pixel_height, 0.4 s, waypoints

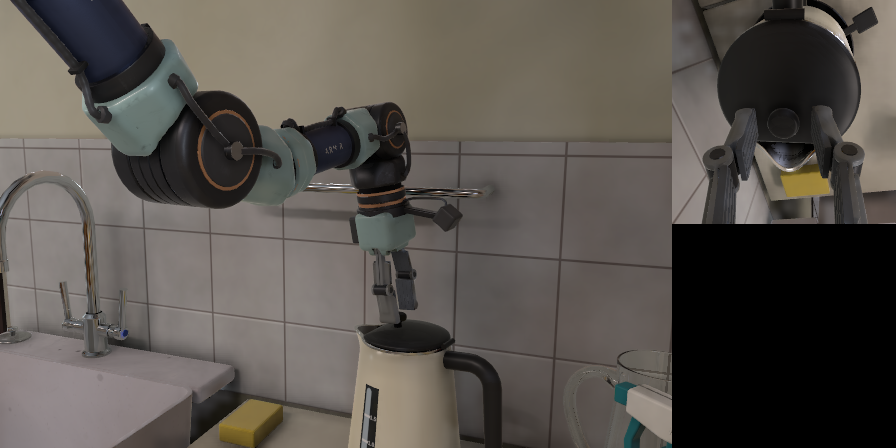R 84 232 780, 16 99 3, -56 12 -82, 40. Camera 486, 0 15 99, 100 0 0

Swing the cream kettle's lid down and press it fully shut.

R382272307502500499554
